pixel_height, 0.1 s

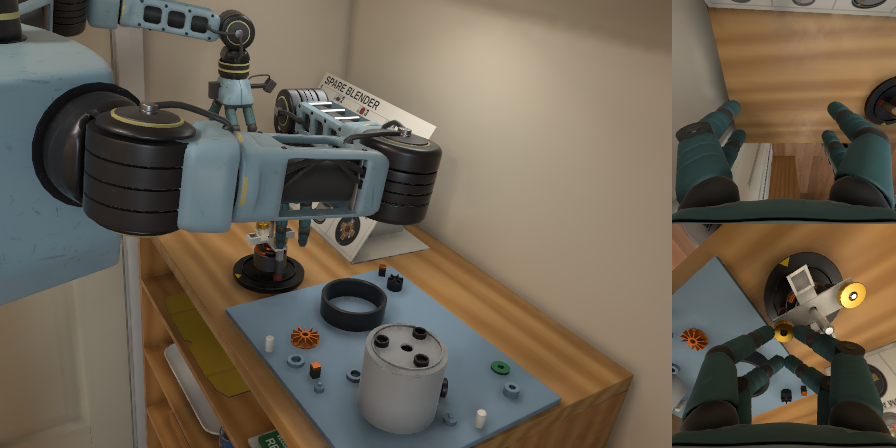R -25 479 915, 0 100 0, -3 0 100, 18, tips 18 -17 130, 19 17 130, -19 7 128, -19 -7 128. L -171 417 1192, 0 100 -1, 52 -1 -85, 91, tips 18 53 131, 19 -54 131, -19 -53 131, -19 53 131. Base. Camera 577, 5 44 90, 99 -10 0

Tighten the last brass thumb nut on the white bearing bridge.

R290238098500550500484t500509497i500485495m500491496r500509496 L231140160500500500501i500500500m500500500r500500500 B500500500
